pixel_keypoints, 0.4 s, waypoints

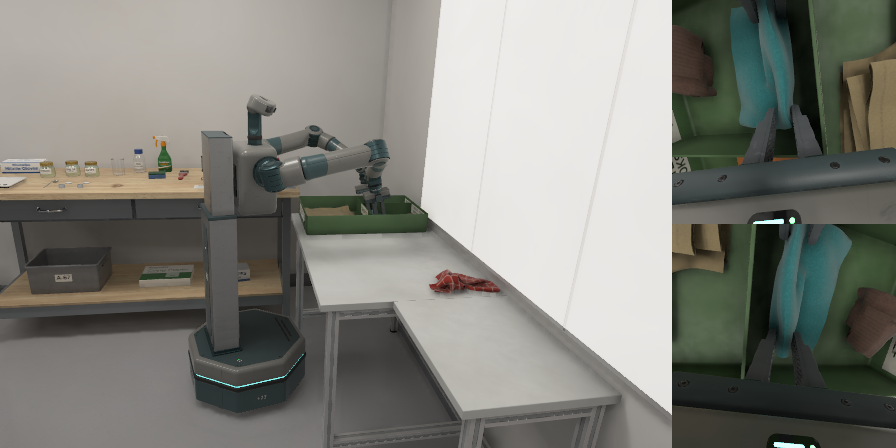R 228 -19 2358, 18 88 44, 96 -25 10, 24. L 201 -62 2491, 22 96 18, -96 25 -10, 24. Base. Camera 1536, 4 -95 -31

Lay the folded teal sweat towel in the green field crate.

R540461499539494499547490500 L531448500532482499540479500 B500500500
